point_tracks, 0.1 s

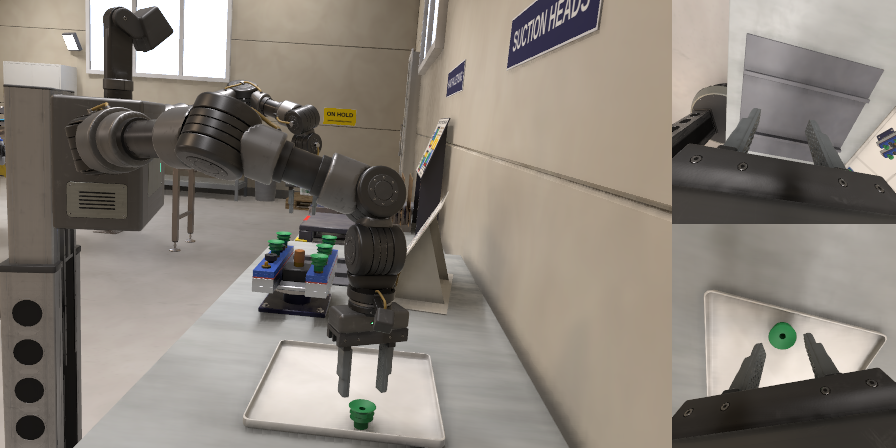R 40 241 860, -7 98 18, -92 0 -39, 52. L -106 -44 1817, -7 98 17, 99 9 -7, 61. Base. Camera 450, 7 -98 -18
0: (368.7, 307.3, 0.839)
1: (383.4, 381.3, 0.874)
2: (340.0, 386.6, 0.846)
10: (303.9, 171.4, 1.796)
11: (314.2, 210.3, 1.814)
12: (288.8, 208.2, 1.820)
base: (0.000, 0.000, 0.000)

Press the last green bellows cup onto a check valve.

0: (368.6, 307.0, 0.840)
1: (383.4, 381.0, 0.875)
2: (340.1, 386.3, 0.847)
10: (303.8, 171.4, 1.796)
11: (314.2, 210.3, 1.814)
12: (288.8, 208.2, 1.820)
